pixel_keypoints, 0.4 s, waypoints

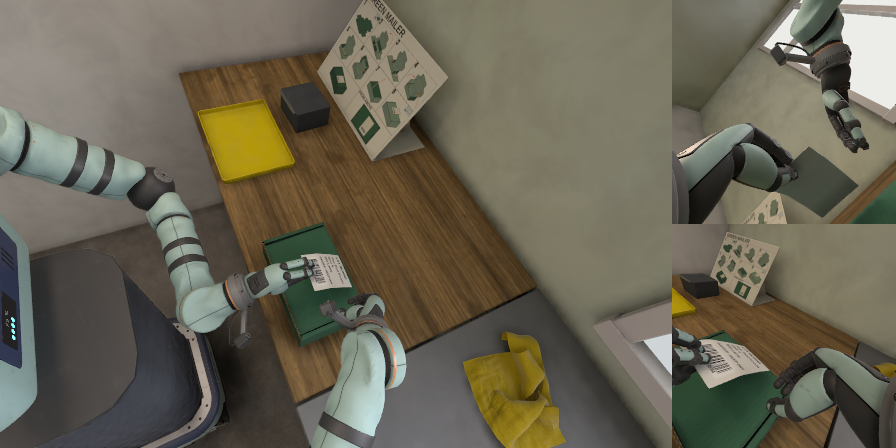R 23 159 663, -51 17 84, 74 -42 53, 13, tips 12 27 105, 18 52 105, 3 52 105. L -50 92 661, 77 -8 63, -48 58 66, 0, tips 13 -36 104, 18 -44 105, 4 -45 104. Base. Camera 1557, 14 -51 -85

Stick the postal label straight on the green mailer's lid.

R550625499506628503516616498t500500500i500500500m500499499 L415587502470573501475566502t501493498i499505498m500502499 B500500500
